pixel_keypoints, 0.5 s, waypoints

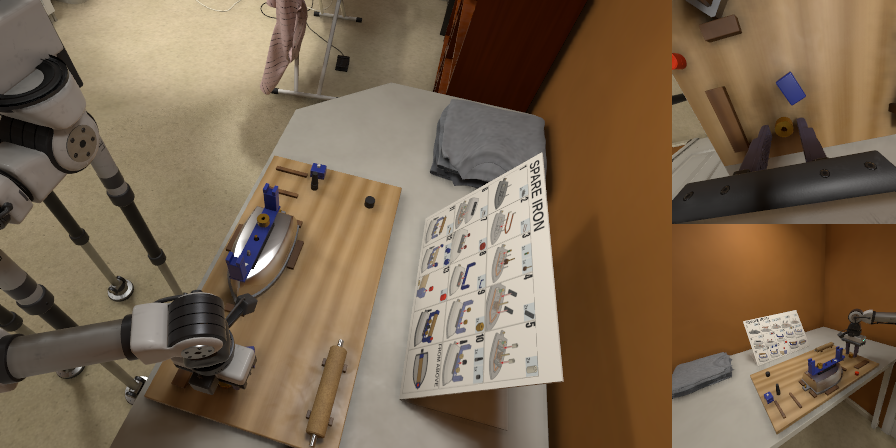R -186 257 674, -7 60 80, 96 26 -11, 36. Base. Camera 752, 7 -59 -80

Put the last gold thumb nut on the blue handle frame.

R377695516380726511398735515 B500500500
